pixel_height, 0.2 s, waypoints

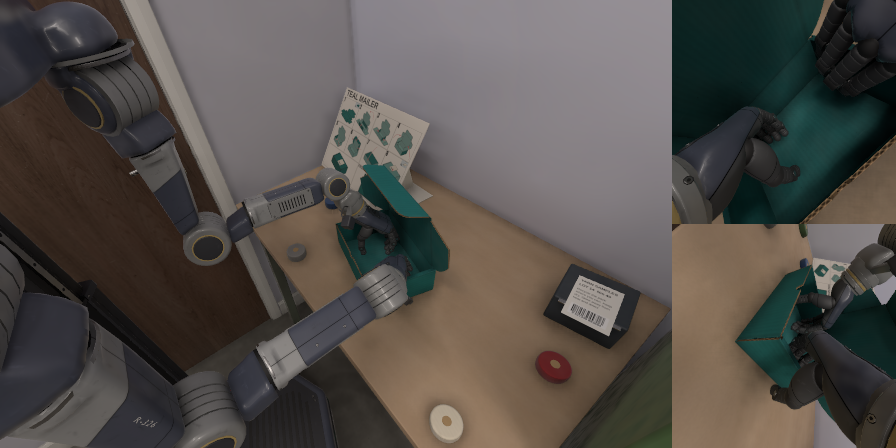R 83 606 432, 50 86 12, -27 2 96, 42, tips 15 21 124, 21 80 125, 4 76 125, -13 75 122, -28 77 109. L 36 629 587, -10 99 -5, -99 -10 -6, 50, tips 15 -13 125, 21 -78 125, 4 -78 124, -13 -81 121, -28 -83 109. Base. Camera 649, -8 66 74, 99 12 0

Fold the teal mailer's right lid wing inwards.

R401284069504509512498t501499500i500494500m500499500r500500500l500500500 L374252007499500504513t500500500i500488500m500486503r500500500l500501500 B500500500
